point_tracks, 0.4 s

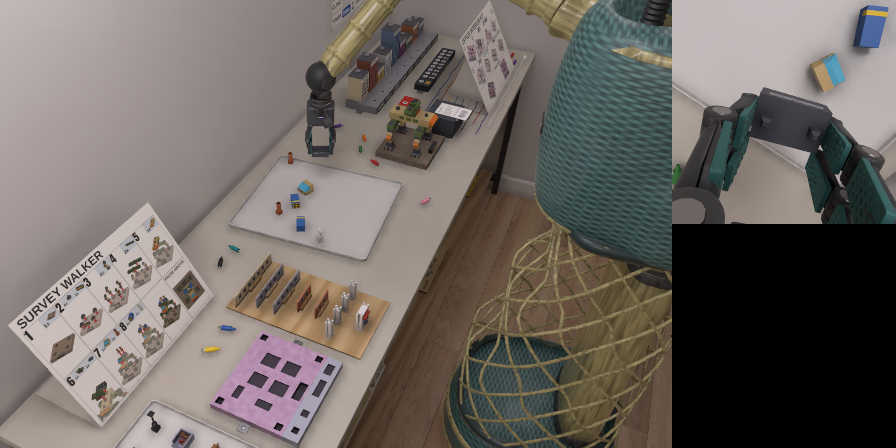R -48 -242 1868, -2 75 66, -100 -2 -1, 51. Base. Camera 1188, 1 -75 -66
0: (319.7, 110.5, 1.789)
1: (331.1, 144.6, 1.869)
2: (307.9, 144.2, 1.868)
base: (0.000, 0.000, 0.000)

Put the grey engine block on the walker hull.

0: (347.3, 91.1, 1.835)
1: (355.4, 123.3, 1.923)
2: (337.5, 127.1, 1.905)
